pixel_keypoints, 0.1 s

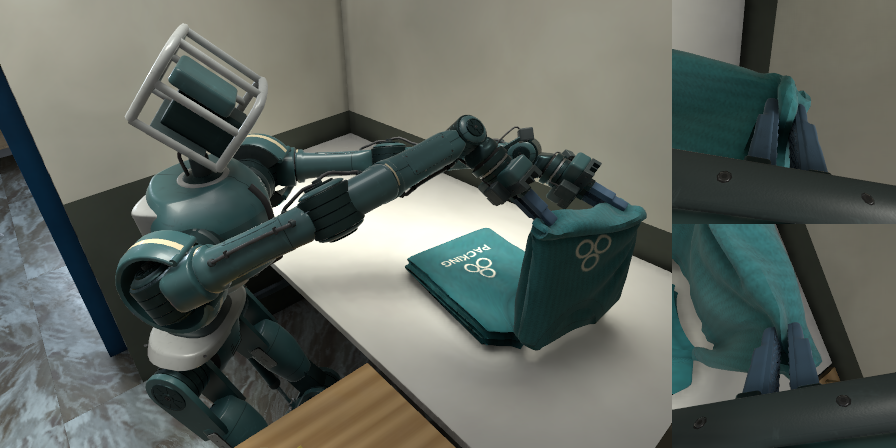R 377 -9 874, 70 71 0, 20 -20 -96, 10. L 555 -32 960, 77 57 -29, 11 -56 -82, 11. Base. Camera 1640, -9 -84 -53

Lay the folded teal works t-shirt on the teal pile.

R659421505701494499710490505 L723425505780468504773480499 B500500500
